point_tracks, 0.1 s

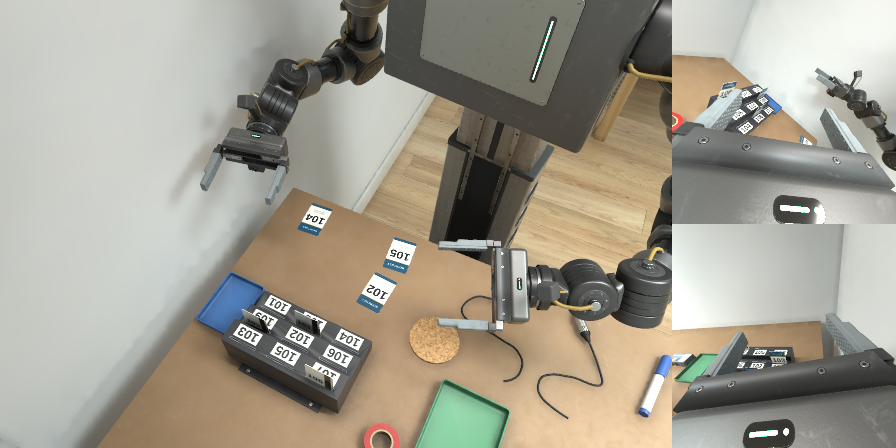R -174 -61 904, -26 82 -52, -97 -21 15, 110. L 173 94 803, -99 -3 14, 6 -96 27, 110. Base. Camera 964, -3 -60 -80
0: (259.3, 138.8, 0.966)
1: (271.5, 195.8, 0.894)
2: (202.6, 181.1, 0.913)
10: (524.2, 285.8, 0.787)
11: (445.0, 242.4, 0.821)
12: (444.6, 324.4, 0.786)
base: (0.000, 0.000, 0.000)

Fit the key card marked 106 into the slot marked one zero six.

0: (260.8, 146.8, 0.983)
1: (273.0, 203.4, 0.911)
2: (205.3, 188.8, 0.930)
10: (520.7, 292.1, 0.803)
11: (443.1, 249.3, 0.837)
12: (442.7, 330.0, 0.802)
